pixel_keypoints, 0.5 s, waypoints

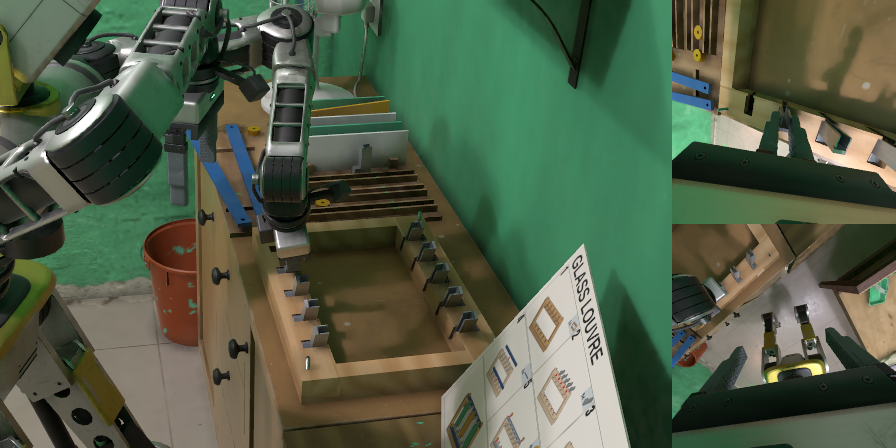R -177 -63 1328, -5 87 50, -18 48 -86, 110. L -68 53 1644, 2 55 84, 18 82 -54, 14. Base. Camera 941, 5 -87 -50

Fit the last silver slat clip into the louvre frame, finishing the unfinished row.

L454471491460554490456519493 B500500500
